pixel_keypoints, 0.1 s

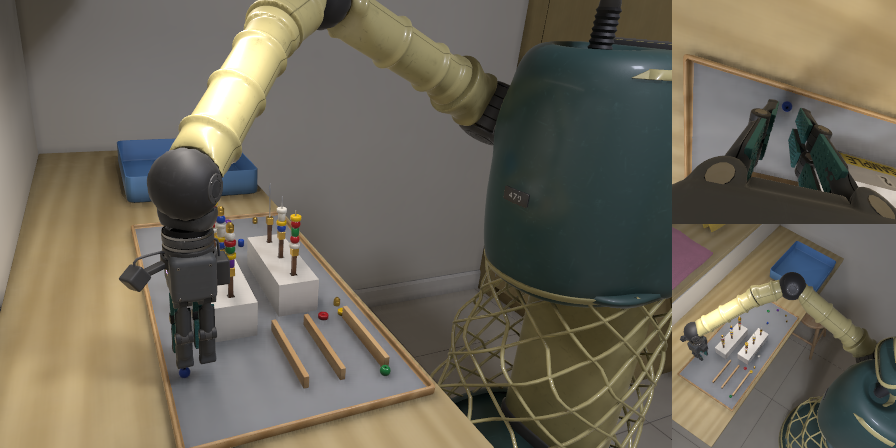R -195 165 736, -6 92 38, -40 -37 84, 26. Camera 499, 6 -92 -38

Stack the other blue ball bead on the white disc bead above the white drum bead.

R354578508
